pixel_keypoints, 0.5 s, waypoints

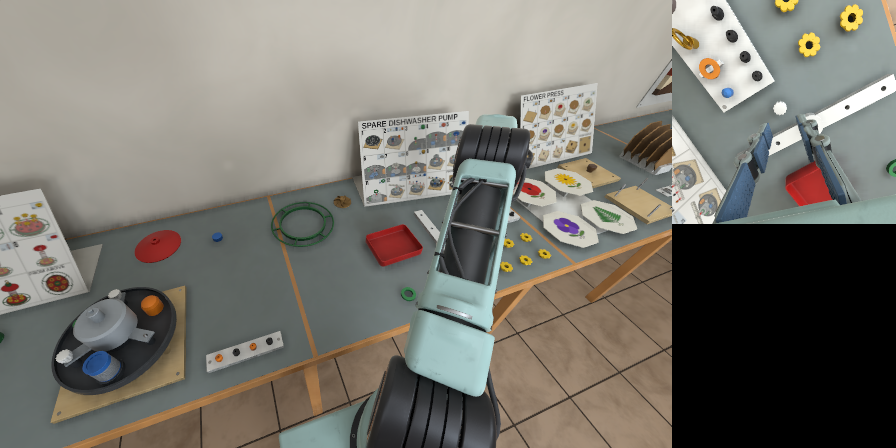R 385 -24 920, -1 71 70, 7 70 -71, 39. Base. Camera 727, 0 -70 -71

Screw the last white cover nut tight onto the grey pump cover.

R633450522618484520625503521 B500500500
